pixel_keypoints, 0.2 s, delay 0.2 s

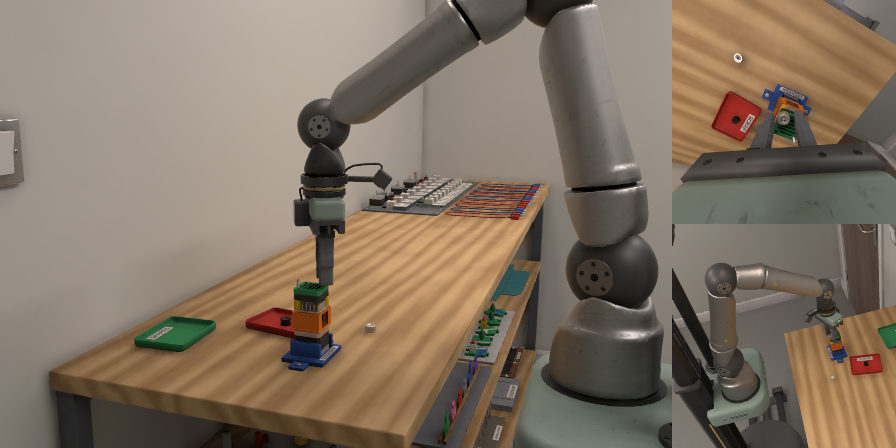R -17 75 1068, 0 98 20, 14 20 -97, 29. Camera 414, 0 -98 -20

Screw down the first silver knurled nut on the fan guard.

R487456501475569491502576511
